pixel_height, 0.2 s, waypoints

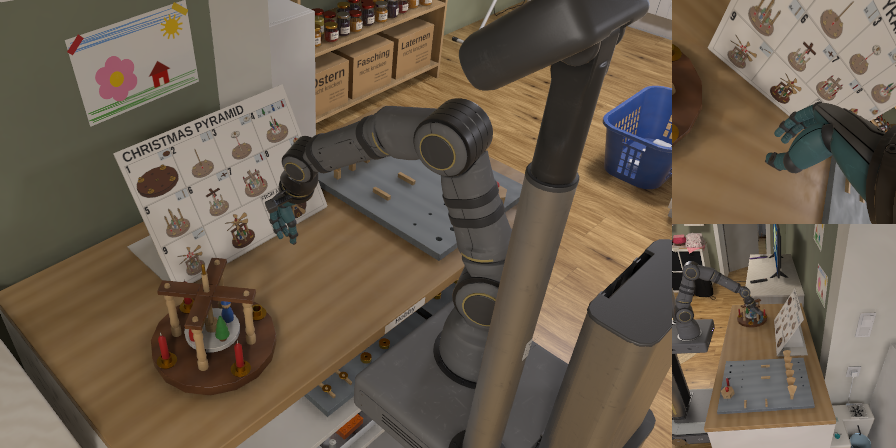R -84 850 1011, 16 97 -19, -54 24 81, 25, tips 13 21 104, 20 58 106, 5 58 105. Base. Camera 971, 1 63 78, 100 -1 0

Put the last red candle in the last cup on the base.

R312224101498496498501t500500500i500500500m500499500 B500500500
